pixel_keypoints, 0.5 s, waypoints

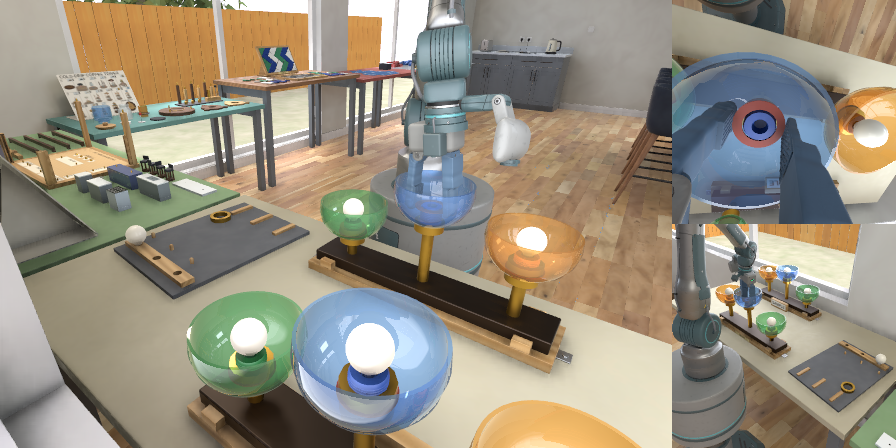R 193 -27 692, 11 94 33, 72 15 -68, 58. Base. Camera 484, 1 -90 -44

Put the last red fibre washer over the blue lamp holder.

R608380505591478502628487507 B500500500
